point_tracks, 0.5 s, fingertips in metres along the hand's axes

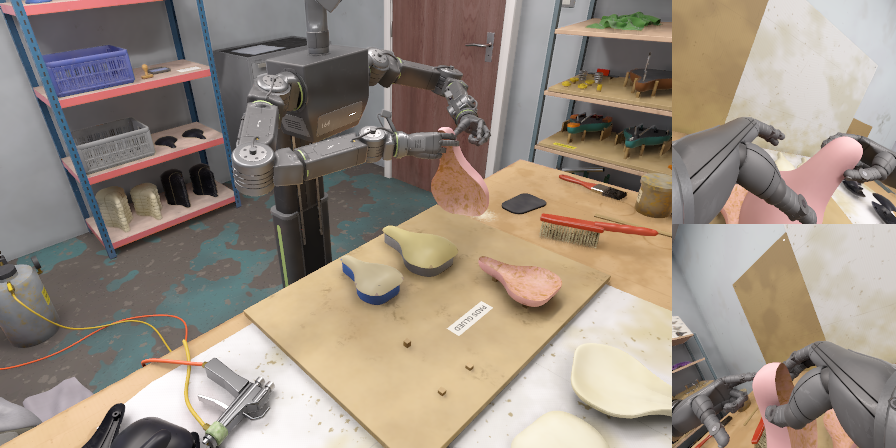R 279 -210 1154, 73 -7 68, 68 9 -73, 34, tips 11 15 104, 20 60 105, 5 63 105, -9 36 47, -18 35 43. L 342 -224 1213, -56 69 -45, -69 -9 72, 81, tips 13 11 103, 20 -89 104, 5 -90 105, -8 -34 56, -18 -33 50. Base. Camera 831, -6 -86 -51
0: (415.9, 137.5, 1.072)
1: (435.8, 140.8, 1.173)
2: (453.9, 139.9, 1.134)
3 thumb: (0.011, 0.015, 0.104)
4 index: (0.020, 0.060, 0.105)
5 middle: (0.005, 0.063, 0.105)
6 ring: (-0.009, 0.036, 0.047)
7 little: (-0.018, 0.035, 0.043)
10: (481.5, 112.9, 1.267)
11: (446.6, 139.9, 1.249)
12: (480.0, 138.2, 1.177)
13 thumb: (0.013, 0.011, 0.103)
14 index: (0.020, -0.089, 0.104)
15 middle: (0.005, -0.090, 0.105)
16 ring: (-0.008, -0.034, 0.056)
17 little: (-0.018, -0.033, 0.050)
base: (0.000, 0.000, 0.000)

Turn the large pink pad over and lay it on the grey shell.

0: (416.1, 137.2, 1.073)
1: (438.4, 140.5, 1.168)
2: (451.4, 139.8, 1.140)
3 thumb: (0.013, 0.028, 0.102)
4 index: (0.019, 0.054, 0.104)
5 middle: (0.005, 0.056, 0.103)
10: (472.8, 116.6, 1.231)
11: (438.4, 149.8, 1.230)
12: (471.8, 151.0, 1.158)
13 thumb: (0.013, 0.010, 0.103)
14 index: (0.020, -0.089, 0.105)
15 middle: (0.005, -0.089, 0.105)
16 ring: (-0.008, -0.034, 0.055)
